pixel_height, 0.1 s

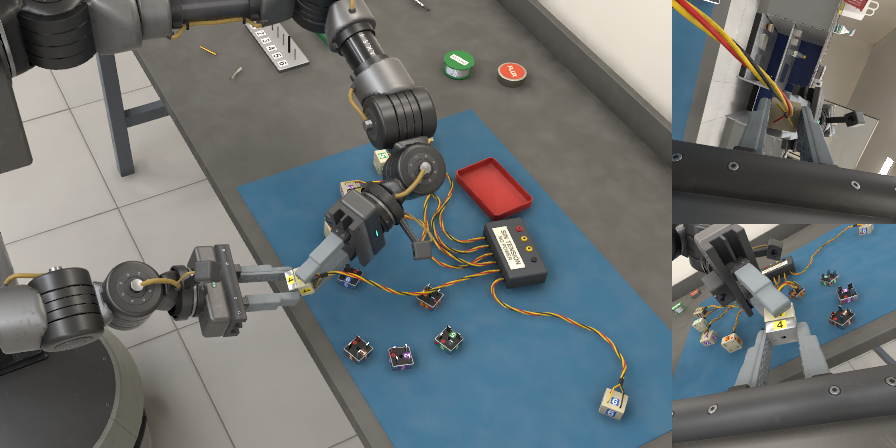R -29 978 761, 91 27 31, 27 17 -95, 28. L 1 971 769, -67 30 -67, -19 -95 -24, 28. Camera 1061, 3 75 67, 100 -4 0

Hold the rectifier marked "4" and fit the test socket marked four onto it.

R283286083500499500472 L311277091500500499472
